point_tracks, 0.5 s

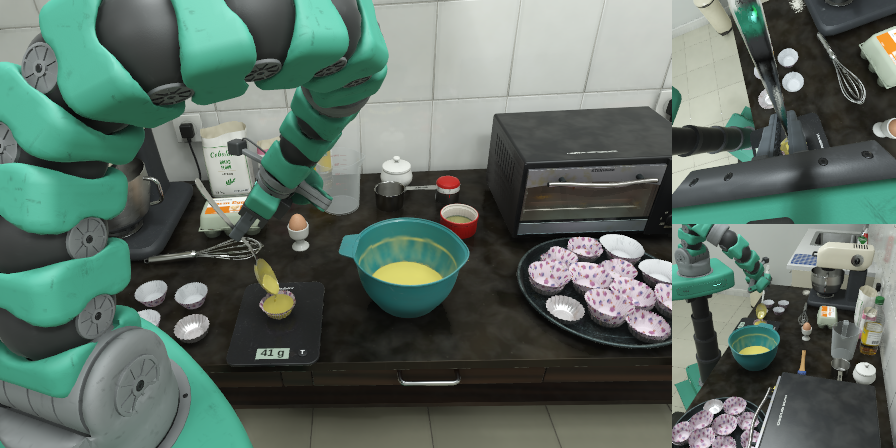R -173 12 865, -57 63 53, 13 -56 82, 11. Camera 698, -6 -83 -56
0: (271.6, 184.2, 0.802)
1: (235.5, 234.5, 0.852)
2: (240.6, 224.7, 0.878)

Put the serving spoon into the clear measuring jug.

0: (284.8, 186.4, 0.800)
1: (243.1, 231.2, 0.851)
2: (246.4, 224.7, 0.868)
